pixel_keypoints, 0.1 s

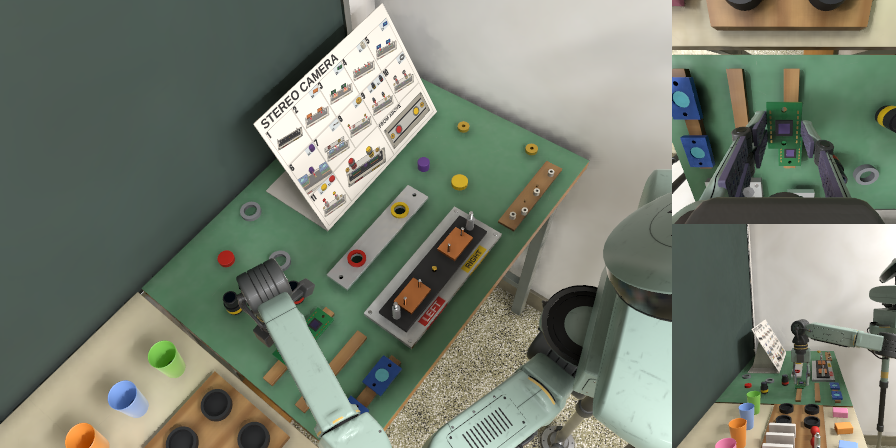R -86 228 1197, 11 53 84, -76 -50 42, 43. Base. Camera 2007, -11 -53 -84

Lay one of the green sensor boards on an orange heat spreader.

R465616493486669495465644492 B500500500
